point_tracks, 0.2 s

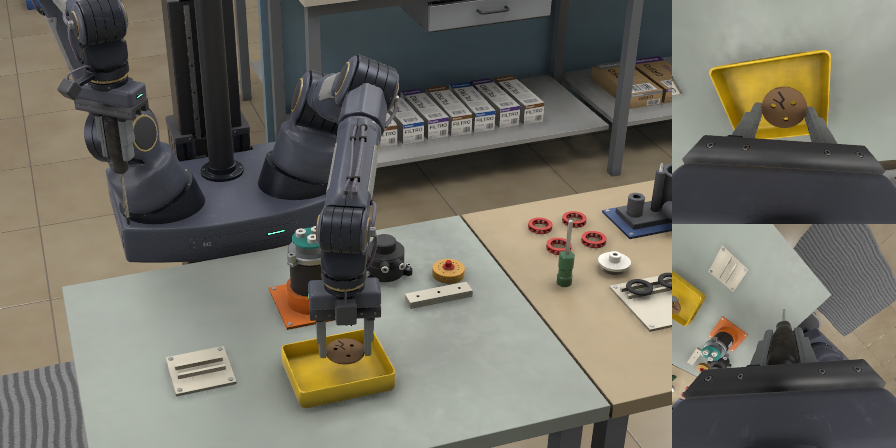R -356 -121 1789, 2 86 52, -91 -20 37, 29. L 15 200 1765, 2 85 52, 100 -4 4, 61. Base. Camera 1146, -2 -85 -52
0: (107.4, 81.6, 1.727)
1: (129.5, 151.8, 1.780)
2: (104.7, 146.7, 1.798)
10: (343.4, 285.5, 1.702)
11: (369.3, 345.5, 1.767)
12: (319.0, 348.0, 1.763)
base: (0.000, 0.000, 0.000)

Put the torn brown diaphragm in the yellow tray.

0: (107.4, 81.5, 1.727)
1: (126.9, 151.3, 1.782)
2: (107.2, 147.2, 1.796)
10: (343.8, 287.2, 1.705)
11: (368.5, 347.3, 1.769)
12: (320.6, 349.6, 1.765)
